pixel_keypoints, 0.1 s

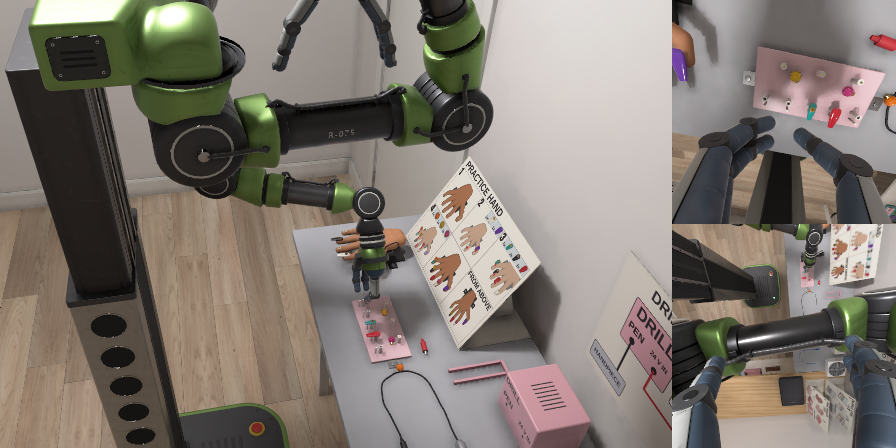R -1 -224 869, -4 76 65, 97 -12 19, 126, tips 0 -75 146, 12 74 147, -12 74 147. L 70 164 1571, -11 74 66, 31 66 -68, 20, tips 0 19 146, 12 -18 147, -12 -18 147. Base. Camera 2021, 3 -76 -65

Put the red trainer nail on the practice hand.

R502126500 L540577477539639477531618481t500500500i500500500m500500500 B500500500
